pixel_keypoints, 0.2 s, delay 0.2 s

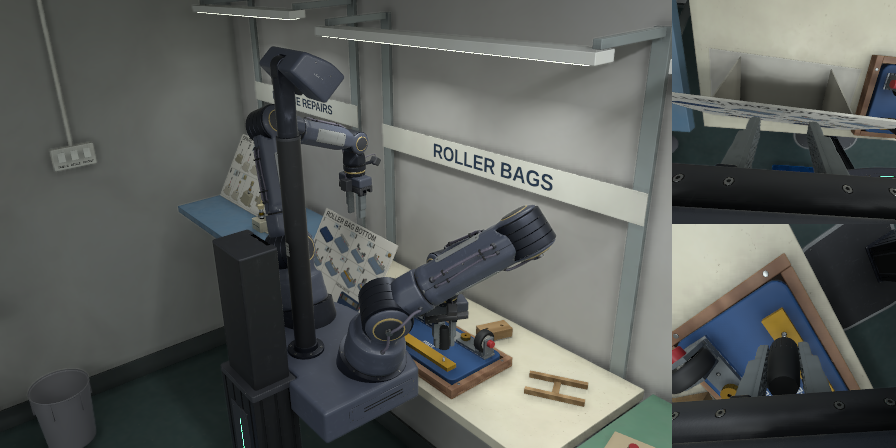R 276 300 1641, 6 92 39, -99 11 -11, 28. L 64 -39 1992, 5 92 38, 57 29 -77, 47. Base. Camera 1030, -6 -92 -38

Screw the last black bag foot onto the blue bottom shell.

R605629508613688507599691508 L518425500 B500500500
